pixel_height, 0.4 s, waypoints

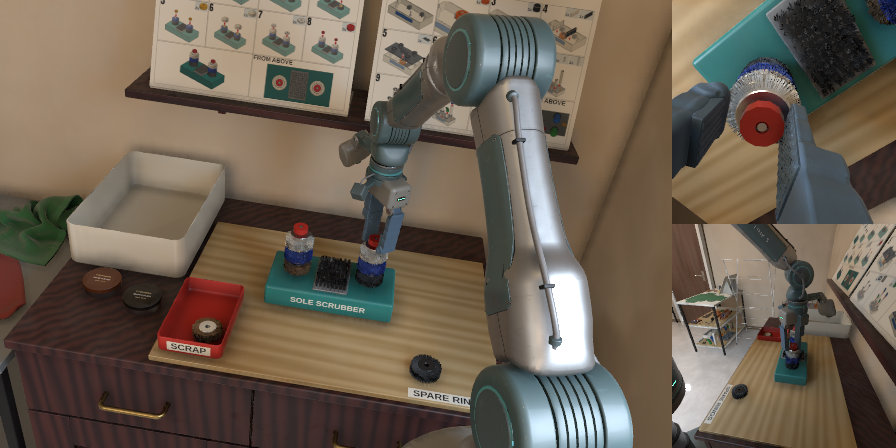R 147 685 1043, -2 100 5, -52 -5 85, 38. Camera 855, 6 54 84, 99 -11 0

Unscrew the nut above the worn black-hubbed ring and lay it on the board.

R371226188500499500500
